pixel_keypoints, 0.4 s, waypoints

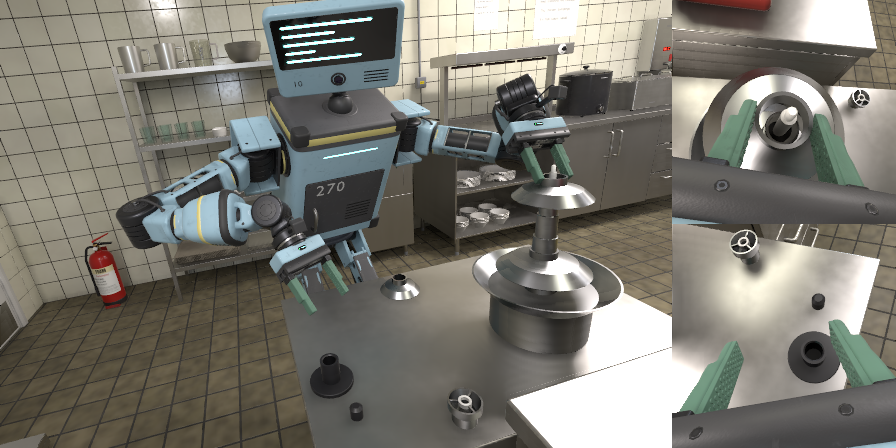R -18 144 729, 55 80 -23, -71 31 -63, 76. L 425 -97 732, 13 90 -42, -99 12 -4, 47. Base. Camera 568, -10 -93 -35

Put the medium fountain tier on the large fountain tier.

R458534500 L689388521696463523724458522 B500500500
